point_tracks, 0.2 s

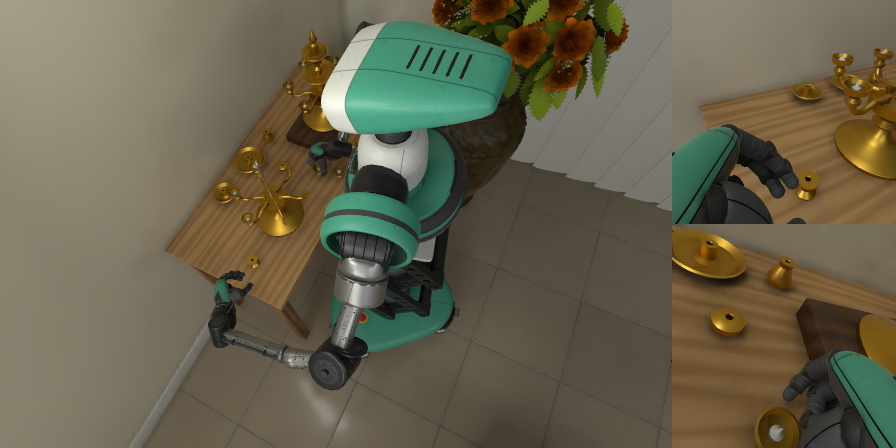R -68 -214 1537, -6 52 85, -54 -73 41, 40, tips 15 9 124, 15 85 125, 7 43 74, -10 40 66, -21 39 60. L -278 174 1245, 47 -15 87, 76 58 -31, 24, tips 14 -27 124, 24 -66 125, 7 -66 125, -10 -40 66, -22 -40 60. Base. Camera 2022, -9 -44 -89
0: (317.7, 143.8, 1.435)
1: (321.0, 171.3, 1.524)
2: (312.7, 160.4, 1.549)
3: (0.015, 0.009, 0.124)
4: (0.015, 0.085, 0.125)
5: (0.007, 0.043, 0.074)
6: (-0.010, 0.040, 0.066)
7: (-0.021, 0.039, 0.060)
10: (214.9, 292.2, 1.141)
11: (248.5, 284.7, 1.238)
12: (238.6, 275.8, 1.252)
13: (0.014, -0.027, 0.124)
14: (0.024, -0.066, 0.125)
15: (0.007, -0.066, 0.125)
16: (-0.010, -0.040, 0.066)
17: (-0.022, -0.040, 0.060)
base: (0.000, 0.000, 0.000)

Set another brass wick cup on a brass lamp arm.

0: (317.7, 143.9, 1.435)
1: (320.7, 171.0, 1.525)
2: (313.0, 161.0, 1.548)
3: (0.015, 0.015, 0.124)
4: (0.015, 0.079, 0.125)
10: (214.8, 292.2, 1.141)
11: (248.5, 284.8, 1.238)
12: (238.6, 275.8, 1.252)
14: (0.024, -0.067, 0.125)
